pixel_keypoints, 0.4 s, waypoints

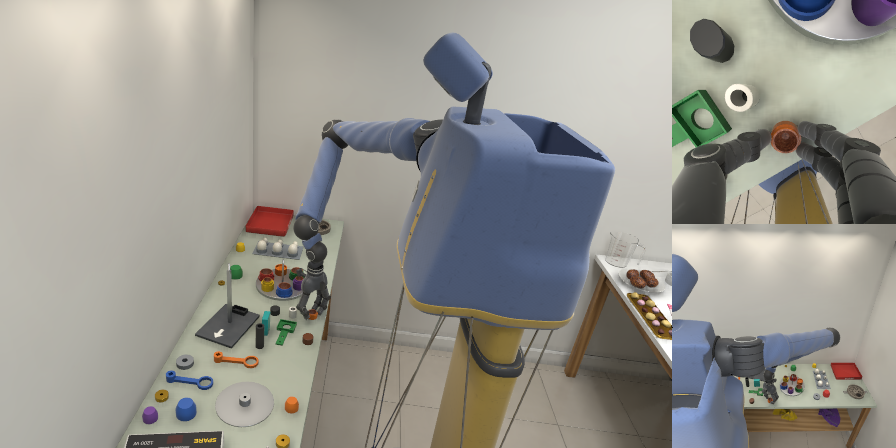R -91 332 1911, -8 88 46, 68 -29 68, 33, tips 0 -28 177, 15 27 178, -15 27 178. Base. Camera 1979, 8 -89 -46

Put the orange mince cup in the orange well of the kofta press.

R478578493472620496479614490t500506499i500497499m500496499 B500500500
